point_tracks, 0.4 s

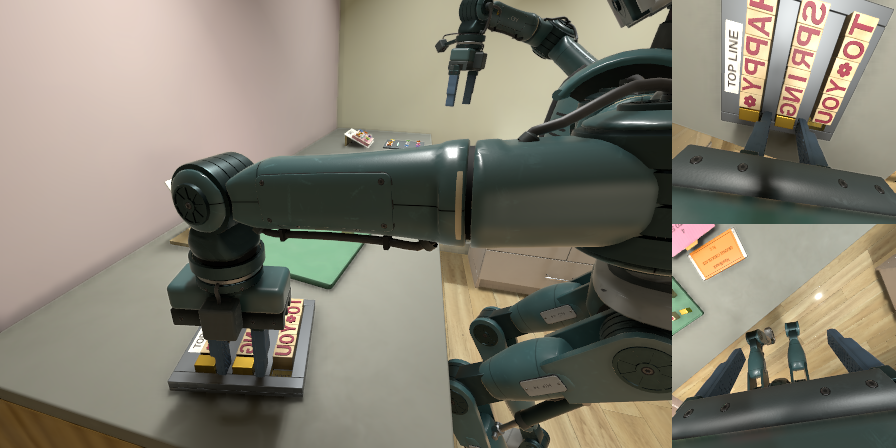R 333 -334 859, -3 90 43, 64 -32 70, 110. L -109 160 368, -3 90 43, 100 4 -2, 33. Base. Camera 338, 3 -90 -43
0: (467.4, 49.0, 0.807)
1: (448.6, 100.6, 0.813)
2: (466.5, 98.5, 0.904)
10: (230.1, 274.7, 0.317)
11: (264.1, 362.3, 0.368)
12: (218.9, 359.9, 0.369)
base: (0.000, 0.000, 0.000)

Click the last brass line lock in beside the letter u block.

0: (467.4, 49.1, 0.807)
1: (448.6, 100.6, 0.814)
2: (466.5, 98.6, 0.905)
10: (231.4, 256.3, 0.313)
11: (265.8, 347.2, 0.364)
12: (220.0, 345.2, 0.365)
